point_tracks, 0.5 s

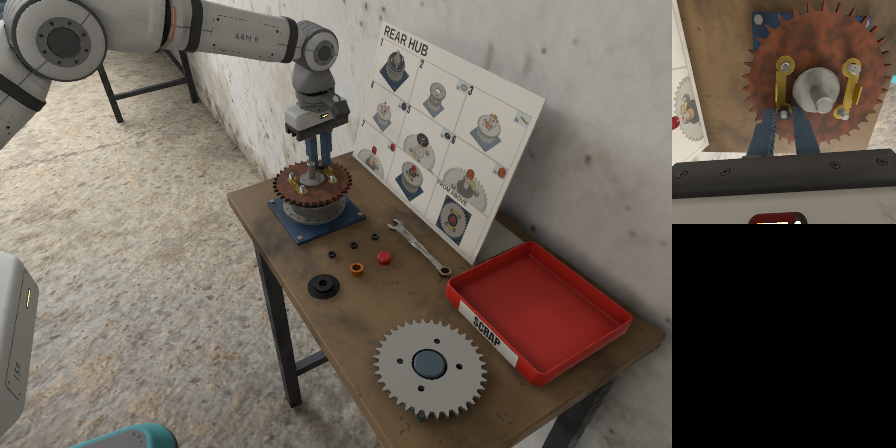R -32 -124 933, 4 76 65, -81 40 -43, 18. Base. Camera 605, -4 -76 -65
0: (314.9, 103.2, 0.855)
1: (326.8, 156.4, 0.941)
2: (310.8, 163.1, 0.925)
base: (0.000, 0.000, 0.000)

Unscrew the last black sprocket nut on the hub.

0: (315.6, 103.1, 0.856)
1: (326.7, 158.3, 0.936)
2: (312.3, 161.0, 0.931)
